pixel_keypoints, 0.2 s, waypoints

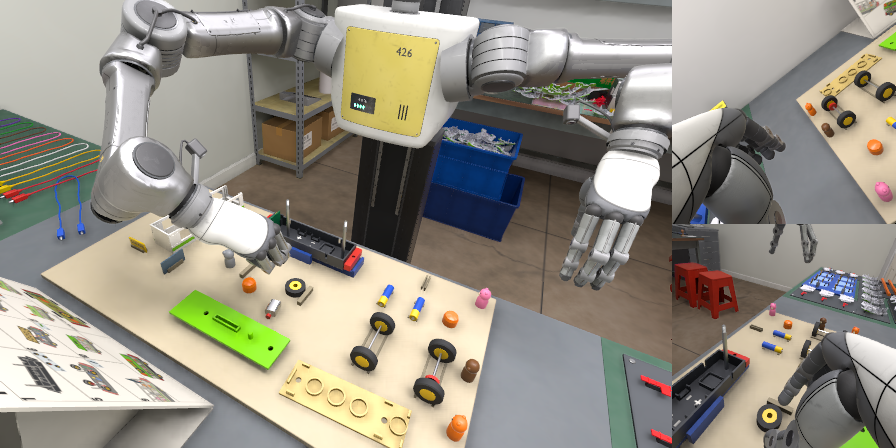R -114 51 600, 13 50 86, 93 24 -29, 15, tips 15 28 134, 16 73 135, 7 47 80, -11 43 71. L 355 38 526, -6 81 59, 48 -50 73, 104, tips 9 10 133, 25 -112 135, 6 -113 135, -11 -113 131. Base. Camera 505, 6 -80 -59

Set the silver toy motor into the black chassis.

R411544461422581471444591474t500500500i500500500m500500500r500500500 L778432499735505500736574500m500500500 B500500500
